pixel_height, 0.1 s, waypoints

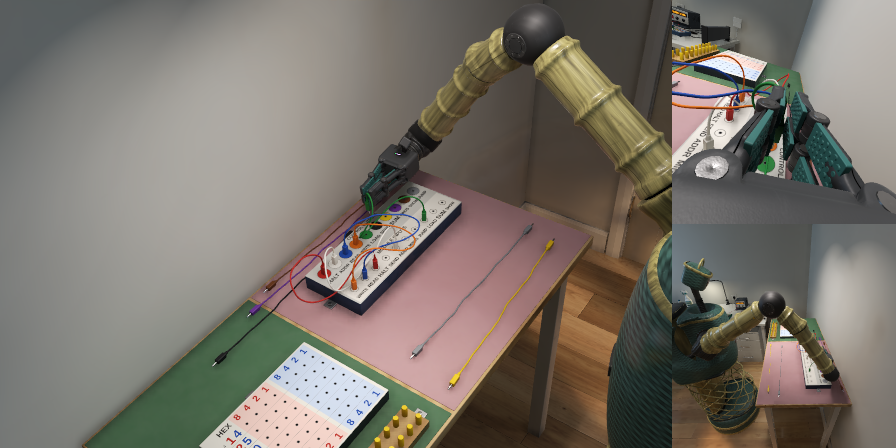R -16 1119 1415, -62 11 -78, -78 0 62, 10. Base. Camera 1270, -6 65 76, 100 9 0

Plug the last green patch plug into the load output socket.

R367207116499501501490 B500500500
